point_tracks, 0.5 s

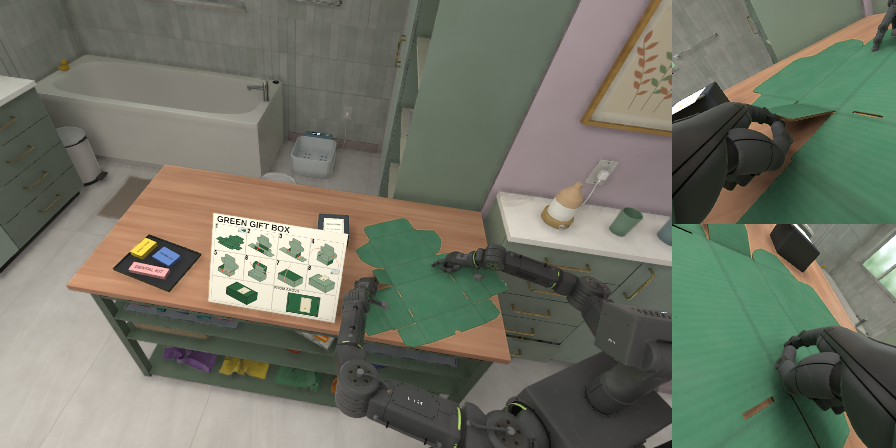R 415 181 1397, -18 65 74, -79 -54 28, 0, tips 27 65 80, 23 95 101, 5 34 54, -8 31 50, -19 32 46. L 124 241 1288, 25 53 81, -7 85 -53, 0, tips 27 -65 79, 22 -91 103, 5 -34 54, -8 -32 49, -18 -31 46. Base. Camera 1074, 8 -71 -70
0: (459.5, 252.2, 1.309)
1: (448.1, 272.8, 1.394)
2: (443.4, 269.7, 1.400)
3: (0.027, 0.065, 0.080)
4: (0.023, 0.095, 0.101)
5: (0.005, 0.034, 0.054)
6: (-0.008, 0.031, 0.050)
7: (-0.019, 0.032, 0.046)
10: (364.6, 278.8, 1.191)
11: (371.0, 295.6, 1.283)
12: (371.1, 290.1, 1.294)
13: (0.027, -0.065, 0.079)
14: (0.022, -0.091, 0.103)
15: (0.005, -0.034, 0.054)
16: (-0.008, -0.032, 0.049)
17: (-0.018, -0.031, 0.046)
base: (0.000, 0.000, 0.000)

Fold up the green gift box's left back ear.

0: (457.7, 253.5, 1.316)
1: (447.7, 274.5, 1.400)
2: (442.9, 271.5, 1.406)
3: (0.028, 0.065, 0.080)
4: (0.027, 0.082, 0.105)
5: (0.005, 0.033, 0.054)
7: (-0.019, 0.031, 0.046)
10: (386.1, 264.8, 1.190)
11: (388.0, 285.4, 1.278)
12: (388.2, 280.2, 1.290)
13: (0.027, -0.066, 0.079)
14: (0.032, -0.096, 0.099)
15: (0.005, -0.033, 0.054)
